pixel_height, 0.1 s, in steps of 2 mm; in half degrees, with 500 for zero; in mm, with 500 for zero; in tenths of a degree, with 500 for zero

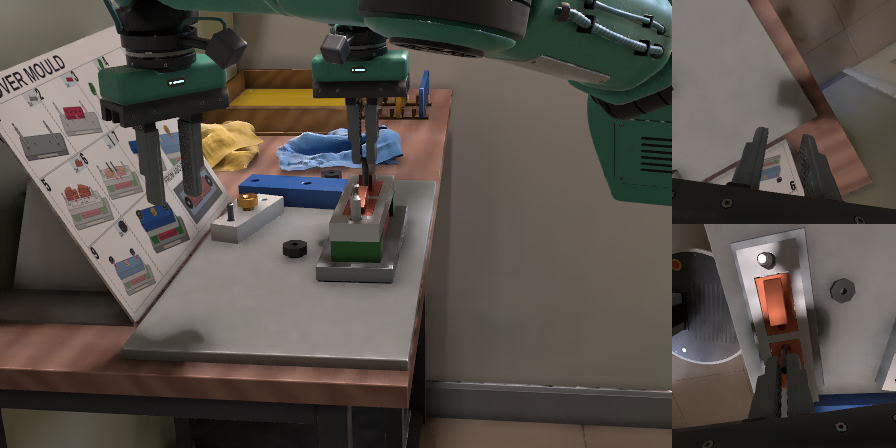R 24 314 1113, 1 100 0, -99 1 15, 6. L -166 274 872, 0 100 0, -78 0 -63, 30. Base. Camera 1298, -1 34 94, 100 3 0

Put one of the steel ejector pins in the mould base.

R363155491500499500494 B500500500
